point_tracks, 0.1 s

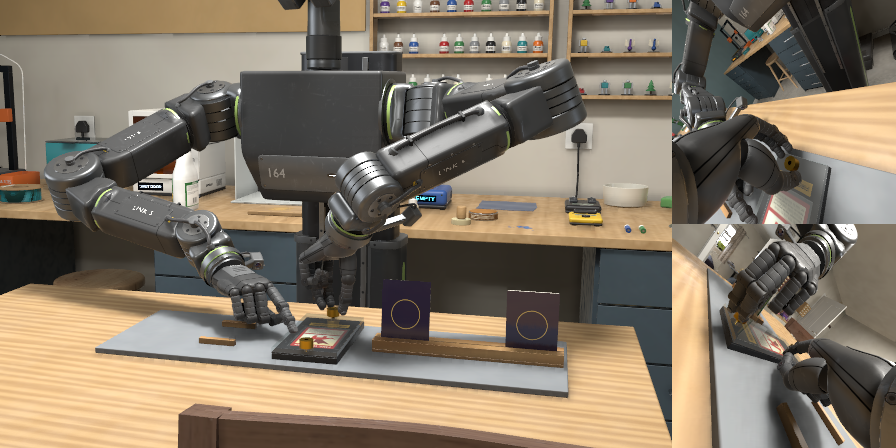R -95 157 1139, 26 94 -21, 51 -32 -80, 0, tips 28 65 79, 24 93 102, 4 34 54, -8 32 50, -19 31 46. L -2 112 1167, 1 99 17, 58 13 -80, 26, tips 13 -20 105, 20 -59 105, 5 -59 105, -8 -34 53, -17 -32 49. Base. Camera 354, 0 -99 -17
0: (245.4, 254.2, 1.164)
1: (263.0, 338.5, 1.147)
2: (269.5, 335.4, 1.131)
3: (0.028, 0.065, 0.079)
4: (0.024, 0.093, 0.102)
5: (0.004, 0.034, 0.054)
6: (-0.008, 0.032, 0.050)
7: (-0.019, 0.031, 0.046)
10: (332.4, 218.6, 1.147)
11: (342.7, 305.9, 1.149)
12: (324.0, 299.2, 1.185)
13: (0.013, -0.020, 0.105)
14: (0.020, -0.059, 0.105)
15: (0.005, -0.059, 0.105)
16: (-0.008, -0.034, 0.053)
17: (-0.017, -0.032, 0.049)
base: (0.000, 0.000, 0.000)

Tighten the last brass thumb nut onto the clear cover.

0: (246.1, 257.6, 1.163)
1: (262.6, 342.4, 1.148)
2: (269.1, 339.7, 1.131)
3: (0.027, 0.066, 0.079)
4: (0.022, 0.074, 0.107)
6: (-0.008, 0.031, 0.050)
10: (333.4, 216.4, 1.145)
11: (348.6, 301.9, 1.158)
12: (318.5, 298.9, 1.173)
13: (0.013, -0.021, 0.105)
16: (-0.009, -0.034, 0.055)
17: (-0.018, -0.033, 0.050)
